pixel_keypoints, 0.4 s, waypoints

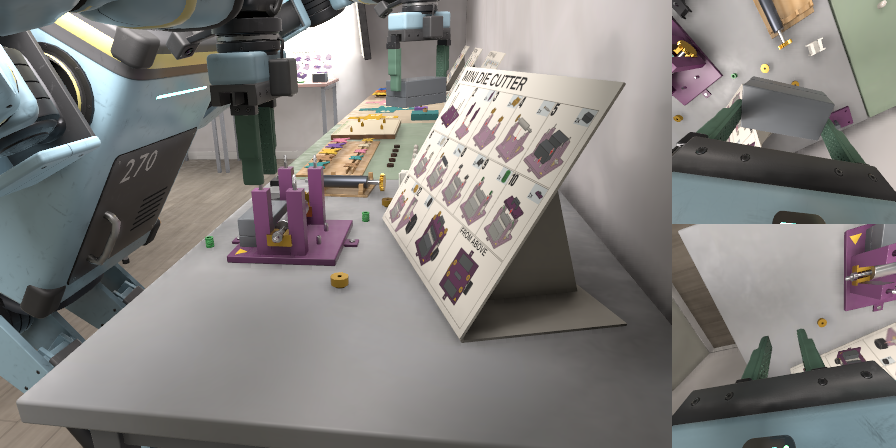R -83 -61 564, 4 94 33, 19 -33 92, 37. L 156 -267 969, 5 94 34, 83 -22 51, 103. Base. Camera 311, -4 -94 -33

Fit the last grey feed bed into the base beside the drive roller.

R413244500 L534184385550294407519303370 B500500500
